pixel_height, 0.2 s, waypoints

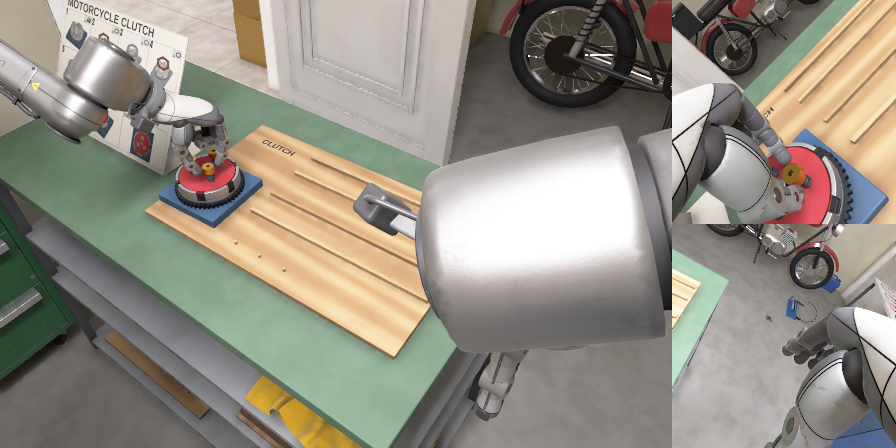R 144 355 220, 0 100 0, 76 0 65, 104, tips 9 -10 133, 25 112 135, 7 113 135, -11 113 131. L -231 564 715, 0 100 -1, -78 0 -63, 12, tips 15 -31 134, 17 -71 135, 7 -47 75, -11 -45 67. Camera 659, -1 71 71, 100 2 0

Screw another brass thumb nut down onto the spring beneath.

R532346304500500500500 L207163094500401501499t501500500i500500500m499501505r500502504
